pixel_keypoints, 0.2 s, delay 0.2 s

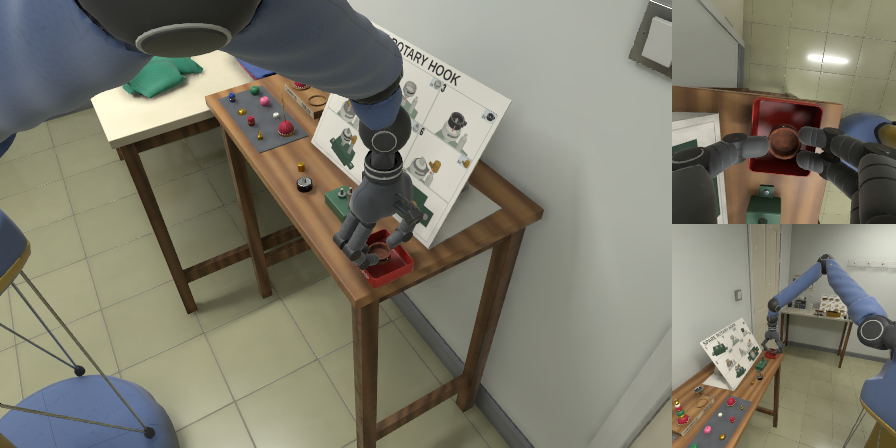R 79 49 952, 3 72 69, -85 39 -36, 32, tips 0 -28 158, 15 25 160, -15 26 160. Base. Camera 738, -4 -71 -70

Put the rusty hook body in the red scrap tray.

R545465501553531499532548502t500499500i500501500m500501500 B500500500
